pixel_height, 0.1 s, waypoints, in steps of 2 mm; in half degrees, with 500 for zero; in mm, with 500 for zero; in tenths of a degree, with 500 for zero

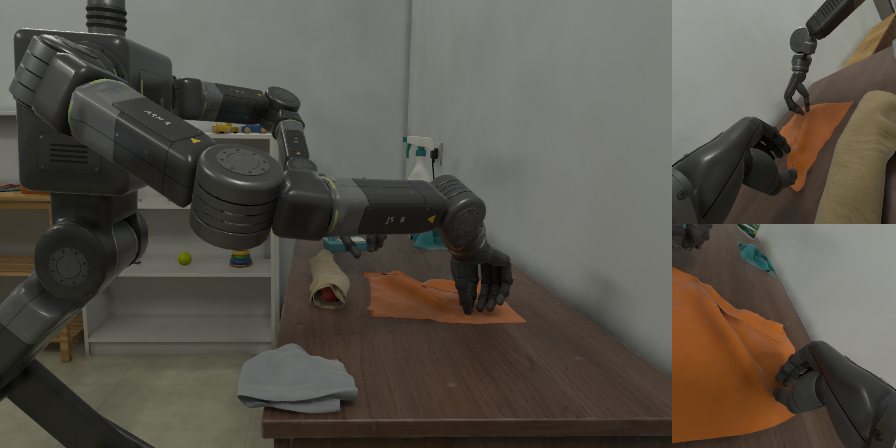R 226 291 853, 8 99 11, 59 -13 80, 6, tips 15 36 124, 21 57 125, 4 57 125, -13 57 122, -28 60 109. L 59 244 1050, 36 89 -28, -71 46 53, 24, tips 15 -27 125, 21 -66 125, 4 -66 125, -12 -67 122, -28 -69 109. Base. Camera 1108, 0 18 98, 100 -1 0

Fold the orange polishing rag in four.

R470305407500500500502t500499500m500500500r500500500l500500500 L376236444503486514499t500501499i500500500m500500500r500500500l500500500 B500500500
